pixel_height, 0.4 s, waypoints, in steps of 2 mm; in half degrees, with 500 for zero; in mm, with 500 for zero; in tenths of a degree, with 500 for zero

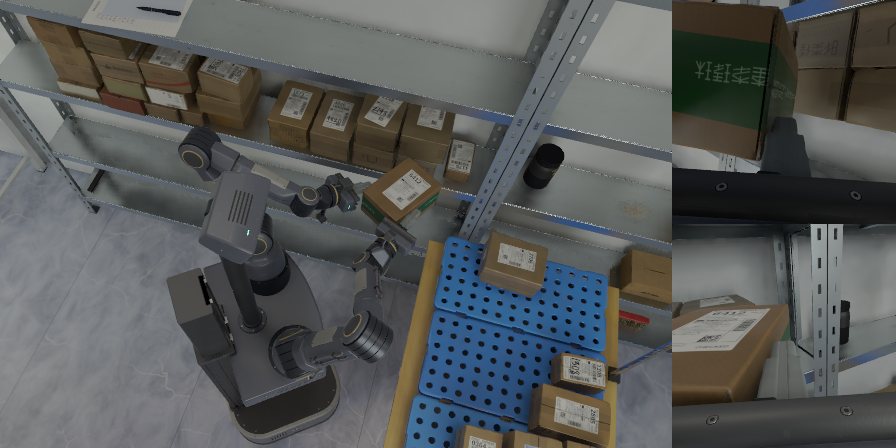R 262 1342 782, 65 -4 76, 76 -1 -65, 0. L 124 1337 871, 81 35 47, -52 6 85, 0. Base. Camera 2583, 2 87 49, 100 -2 0

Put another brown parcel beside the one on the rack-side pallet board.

R409209622501495499501 L369187625500504498501 B504498493
